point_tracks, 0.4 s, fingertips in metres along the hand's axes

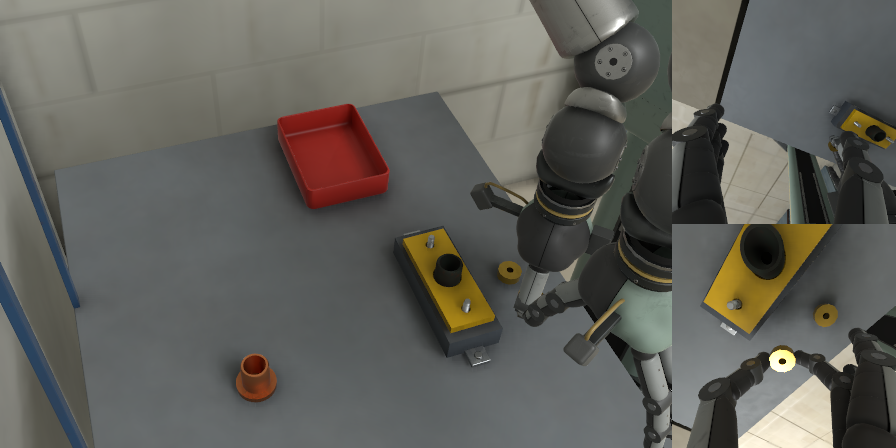R 229 81 915, -3 68 74, 45 -65 61, 23, tips 0 -23 145, 23 78 145, 0 18 146, -23 78 145. L 238 128 703, -2 67 74, -65 -57 50, 126, tips 0 76 145, 23 -74 147, 0 -74 147, -23 -74 147. Base. Camera 785, 2 -67 -74
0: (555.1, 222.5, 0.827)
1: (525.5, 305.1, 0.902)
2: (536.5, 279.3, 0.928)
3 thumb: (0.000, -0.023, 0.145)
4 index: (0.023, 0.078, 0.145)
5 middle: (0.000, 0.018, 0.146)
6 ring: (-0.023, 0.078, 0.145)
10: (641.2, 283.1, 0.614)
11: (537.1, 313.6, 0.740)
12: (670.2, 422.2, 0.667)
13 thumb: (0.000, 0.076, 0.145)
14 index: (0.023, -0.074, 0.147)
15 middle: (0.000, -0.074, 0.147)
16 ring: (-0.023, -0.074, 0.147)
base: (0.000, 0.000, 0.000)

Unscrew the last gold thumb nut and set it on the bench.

0: (561.1, 243.0, 0.855)
1: (532.3, 315.9, 0.936)
2: (542.6, 301.1, 0.952)
3 thumb: (0.000, -0.016, 0.143)
5 middle: (0.000, 0.006, 0.142)
10: (640.7, 282.9, 0.614)
11: (536.8, 313.5, 0.740)
12: (669.9, 422.0, 0.667)
